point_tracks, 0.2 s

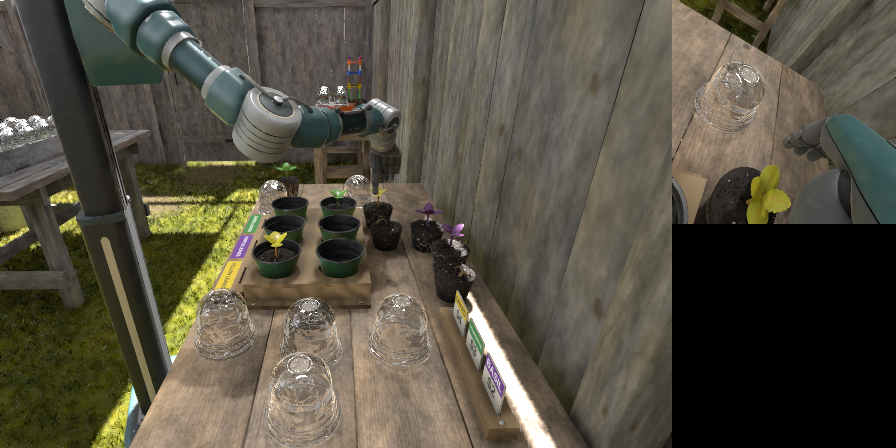R 119 -114 1035, 2 90 44, 26 -43 86, 96, tips 15 -10 124, 21 102 126, 4 103 126, -13 104 122, -28 103 103. Base. Camera 470, -1 -90 -43
0: (379.6, 138.8, 0.982)
1: (374.4, 189.4, 0.985)
2: (381.3, 175.2, 1.085)
3: (0.015, -0.010, 0.124)
4: (0.021, 0.102, 0.126)
5: (0.004, 0.103, 0.126)
6: (-0.013, 0.104, 0.122)
7: (-0.028, 0.103, 0.103)
base: (0.000, 0.000, 0.000)

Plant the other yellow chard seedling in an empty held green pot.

0: (378.5, 153.1, 0.997)
1: (373.4, 202.8, 1.000)
2: (380.2, 187.7, 1.100)
4: (0.021, 0.104, 0.125)
7: (-0.028, 0.102, 0.103)
